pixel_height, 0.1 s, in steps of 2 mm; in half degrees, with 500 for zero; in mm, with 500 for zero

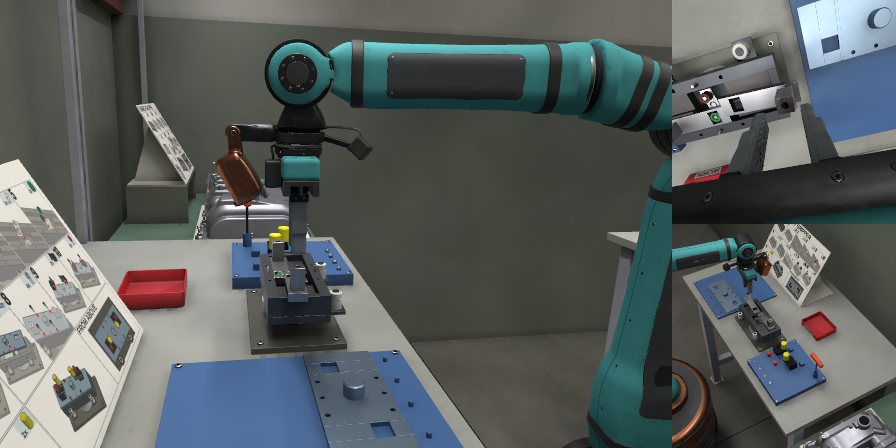R -48 197 716, 0 100 0, 14 0 -99, 34. Camera 1241, 1 23 97, 100 -3 0

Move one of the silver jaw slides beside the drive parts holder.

R296243520501500500500
